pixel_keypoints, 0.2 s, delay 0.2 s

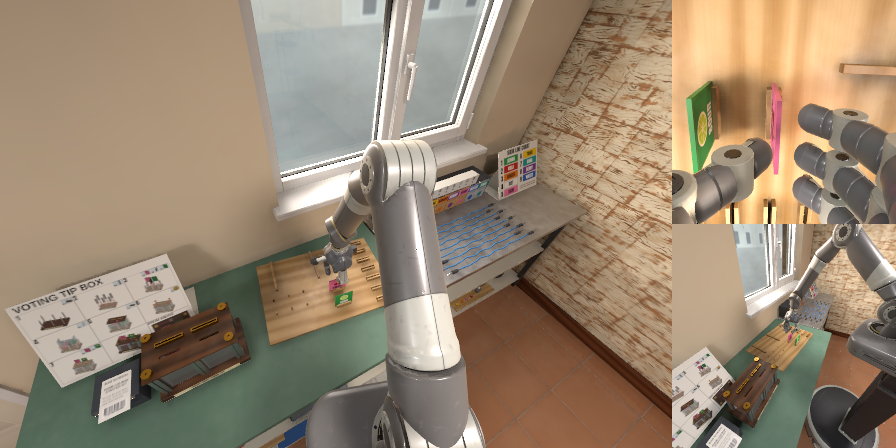R 5 188 1010, -4 64 77, -34 -73 59, 15, tips 0 -21 176, 30 18 178, 0 18 178, -30 19 178. Base. Camera 963, 0 -71 -70

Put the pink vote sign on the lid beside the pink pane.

R502556527502588522499572528t500500500i500500500m500500500r500500500 B500500500
